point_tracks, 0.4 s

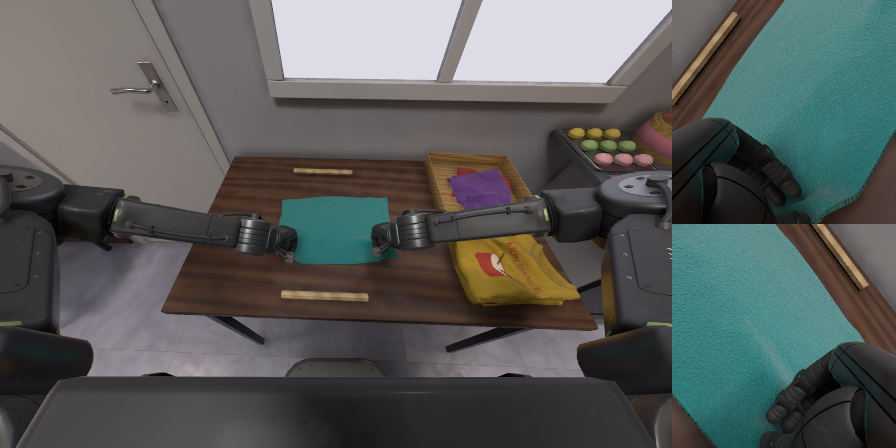R 121 70 634, 3 68 74, -30 -69 65, 8, tips 13 32 103, 17 51 106, 3 53 106, -12 52 104, -27 53 94. L -131 79 628, -4 67 74, -33 69 -65, 12, tips 13 -29 104, 18 -52 106, 3 -55 106, -12 -53 104, -26 -54 95. Base. Head 0 54. Camera 1339, 0 -59 -81
0: (383.2, 218.5, 0.546)
1: (380.0, 251.6, 0.625)
2: (375.8, 244.1, 0.643)
3: (0.013, 0.032, 0.103)
4: (0.017, 0.051, 0.106)
5: (0.003, 0.053, 0.106)
6: (-0.012, 0.052, 0.104)
7: (-0.027, 0.053, 0.094)
10: (283.0, 222.3, 0.540)
11: (285.7, 255.7, 0.618)
12: (291.1, 246.9, 0.639)
13: (0.013, -0.029, 0.104)
14: (0.018, -0.052, 0.106)
15: (0.003, -0.055, 0.106)
16: (-0.012, -0.053, 0.104)
17: (-0.026, -0.054, 0.095)
base: (0.000, 0.000, 0.000)
head: (0.002, 0.941)

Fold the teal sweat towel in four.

0: (383.5, 219.8, 0.543)
1: (384.0, 259.7, 0.607)
2: (372.7, 239.3, 0.655)
3: (0.012, 0.006, 0.104)
4: (0.017, 0.073, 0.105)
5: (0.003, 0.073, 0.105)
6: (-0.011, 0.073, 0.102)
7: (-0.023, 0.074, 0.091)
10: (282.8, 223.5, 0.537)
11: (281.8, 262.9, 0.602)
12: (294.2, 242.5, 0.650)
13: (0.012, -0.006, 0.104)
14: (0.018, -0.072, 0.106)
15: (0.003, -0.073, 0.105)
16: (-0.010, -0.073, 0.102)
17: (-0.023, -0.075, 0.092)
head: (0.004, 0.940)
